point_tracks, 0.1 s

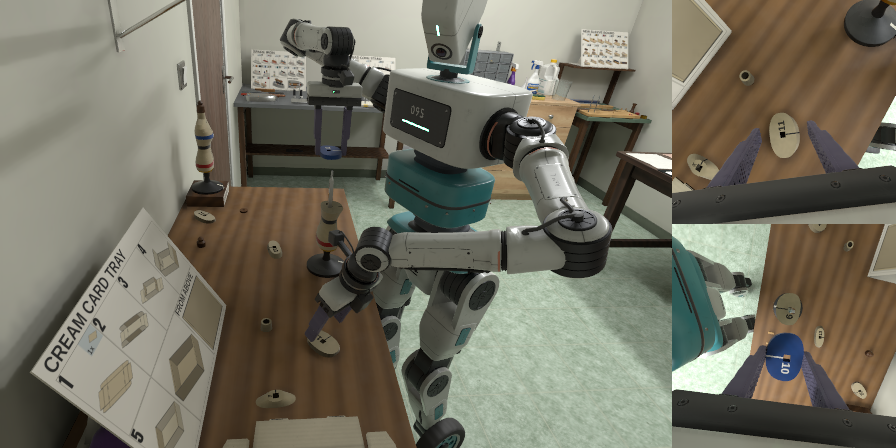R -14 -193 1069, -7 87 49, -98 2 -17, 57. L -22 214 875, -34 66 67, 69 -31 65, 74. Base. Camera 667, 7 -87 -48
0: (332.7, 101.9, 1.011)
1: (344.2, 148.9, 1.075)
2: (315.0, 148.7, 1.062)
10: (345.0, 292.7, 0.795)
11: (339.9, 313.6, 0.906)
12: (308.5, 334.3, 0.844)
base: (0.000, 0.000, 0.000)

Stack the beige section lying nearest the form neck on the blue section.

0: (333.8, 103.6, 0.996)
1: (343.5, 151.2, 1.060)
2: (317.7, 150.9, 1.049)
10: (345.0, 292.5, 0.795)
11: (339.9, 313.5, 0.906)
12: (308.5, 334.1, 0.844)
